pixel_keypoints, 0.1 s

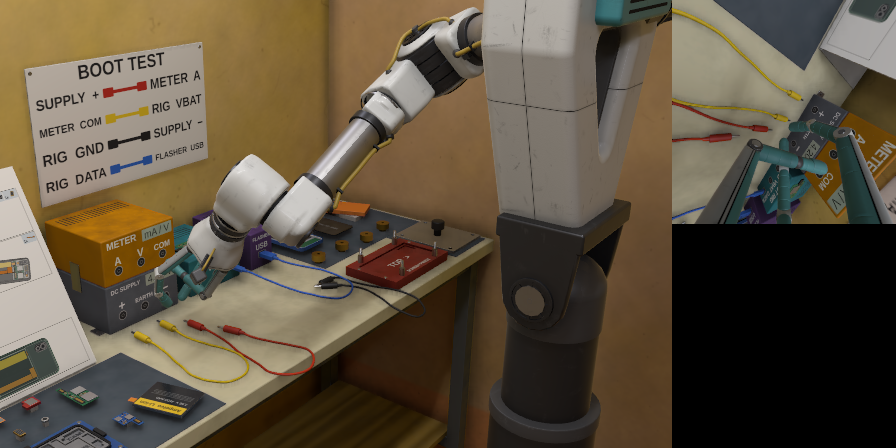R -253 126 1315, -47 60 65, -61 -75 26, 44, tips 0 53 154, 14 7 199, -14 8 199. Base. Camera 646, 1 -93 -36

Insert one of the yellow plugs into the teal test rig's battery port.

R368552498354640498330591499t500499499i500499500m500499500 B500500500
